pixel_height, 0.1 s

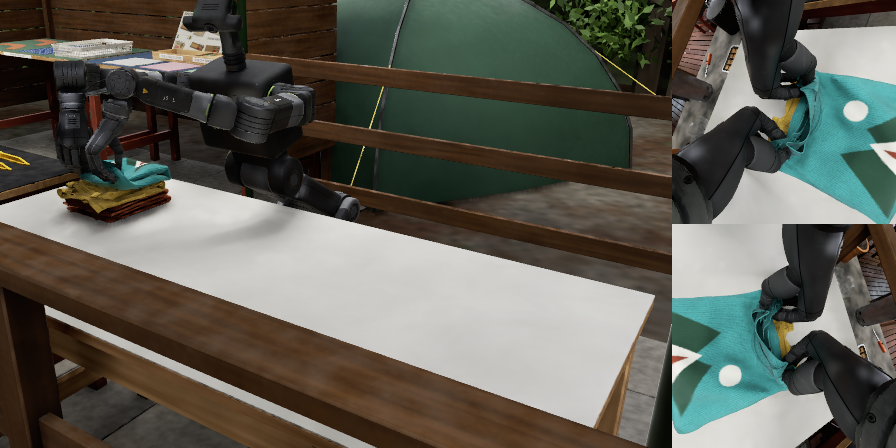R -619 487 1632, -6 95 31, 18 31 -93, 0, tips 11 49 120, 17 58 125, 3 61 127, -12 53 122, -27 54 109. L -526 488 1572, 29 95 11, 89 -32 34, 1, tips 14 -43 122, 16 -60 125, 4 -59 125, -13 -54 122, -27 -55 109. Base. Camera 600, 0 36 93, 100 -1 0

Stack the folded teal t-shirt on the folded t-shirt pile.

R084165112501501501500t509526485i503480491m502486494r500500499l500500500 L114173111500500499499t506470482i503522491m500510495r500501500l500500500 B500500500
